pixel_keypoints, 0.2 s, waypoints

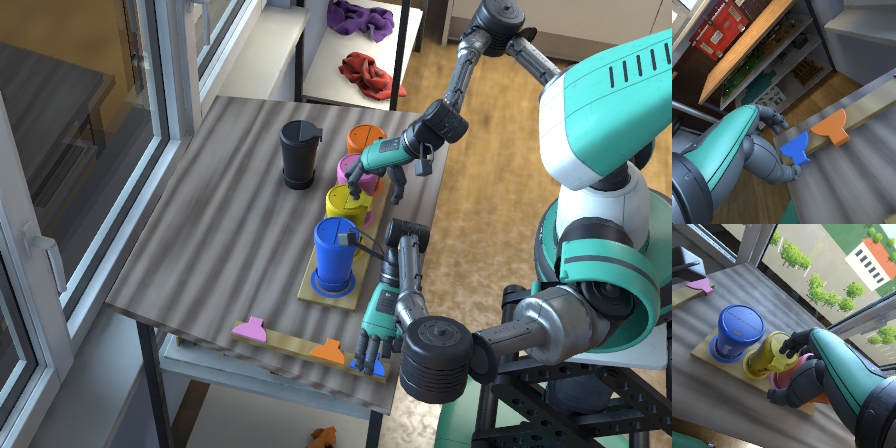R 76 -55 1658, -5 69 72, -97 -21 13, 58, tips 15 10 124, 24 83 125, 7 83 125, -10 40 66, -21 39 59. L 63 225 1553, -7 73 68, 30 -64 71, 62, tips 15 -9 124, 24 -85 125, 6 -85 125, -10 -40 66, -21 -39 60. Base. Camera 1333, 5 -69 -72

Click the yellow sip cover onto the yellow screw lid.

R544392506560468506517455506t500500500i500500500m500500500r500500500l500500500 L541620500540660501528714499t500500500i500501500m500500500r500500499l501499499 B500500500
